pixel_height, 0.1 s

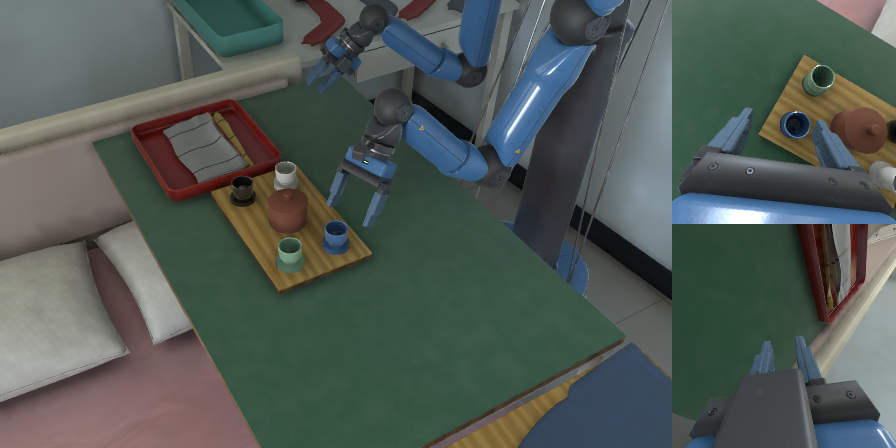R -32 1010 1655, -64 75 -17, -72 -67 -19, 33. L 49 970 1108, -34 85 -40, -76 0 65, 84. Base. Camera 1097, 1 67 74, 100 -2 0

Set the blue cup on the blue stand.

R316083087 L360209134497498502500 B500500500
